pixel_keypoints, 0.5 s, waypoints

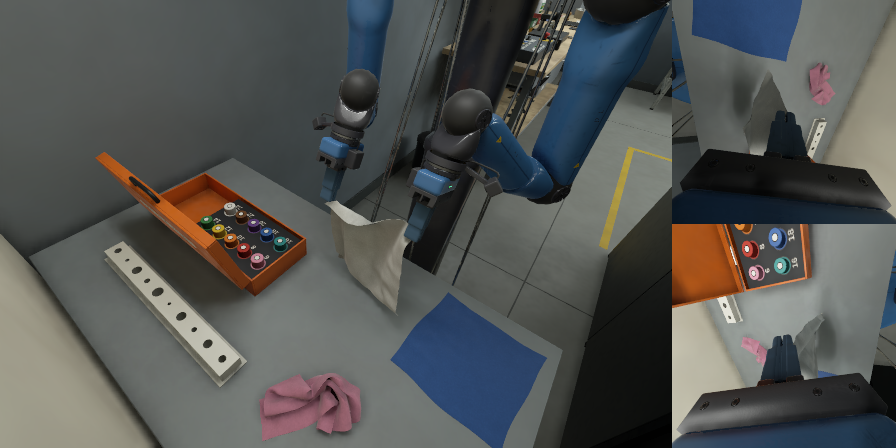R -17 -66 721, -28 86 42, 58 -20 79, 1. L 148 17 614, -28 87 42, -58 20 -79, 2. Base. Camera 701, 4 -73 -69

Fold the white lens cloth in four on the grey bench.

R504372496488451501491450494 L602433506575521511579518503 B500500500
